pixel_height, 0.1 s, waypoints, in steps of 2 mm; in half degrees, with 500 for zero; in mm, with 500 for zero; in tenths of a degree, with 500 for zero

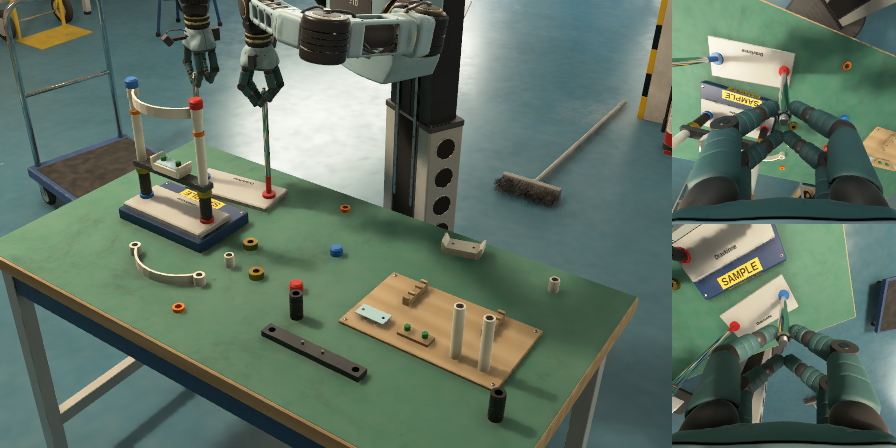R -328 762 1914, 0 100 0, -52 0 85, 9, tips 18 -13 130, 19 13 130, -19 7 128, -19 -7 129. L -173 763 1791, 0 100 0, 95 0 -32, 9, tips 19 12 130, 19 -13 131, -19 -7 128, -19 6 128. Base. Camera 1787, 0 52 85, 100 0 0

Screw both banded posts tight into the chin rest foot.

R202079513500527500491t501504499i499494497m500498499r500502500 L258098512500539500491t499492497i500514494m500507497r500493497 B500499500
